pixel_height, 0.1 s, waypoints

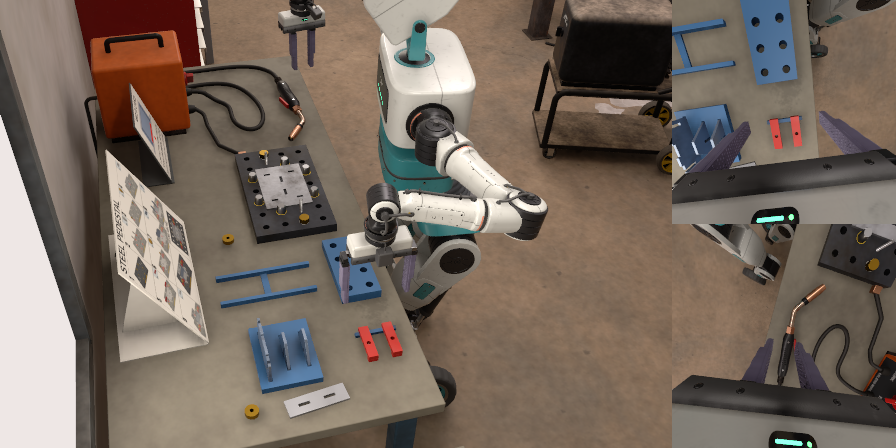R -81 1130 1996, 0 100 0, -92 0 -39, 40. L 107 1197 1131, 0 100 3, 97 -1 25, 128. Base. Camera 1308, 1 66 75, 100 -2 0

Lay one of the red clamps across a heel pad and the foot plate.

R302062179500500501500 L394310104497500499500 B500500500
